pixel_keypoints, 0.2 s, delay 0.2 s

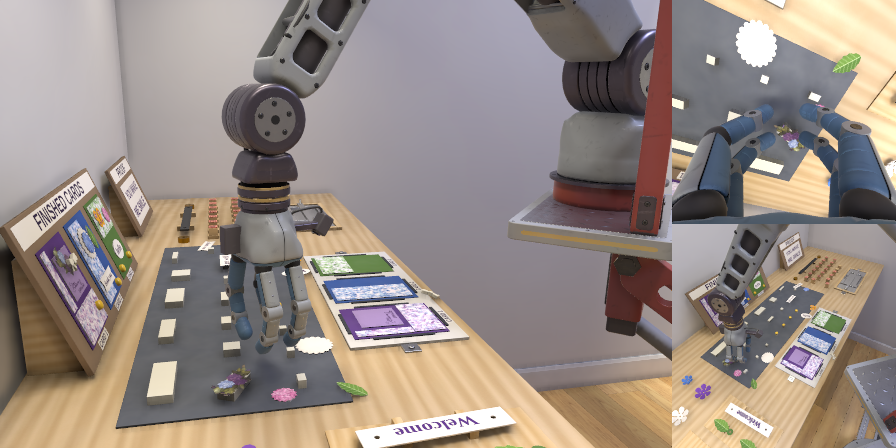R -84 128 695, -1 97 23, 57 19 -80, 28, tips 18 -19 147, 18 25 147, -18 26 147, -18 -19 146. Base. Camera 351, 0 -97 -24

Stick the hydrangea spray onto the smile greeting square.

R399532468385678444418688476t500500500i500495500m500495500r500501500 B500500500
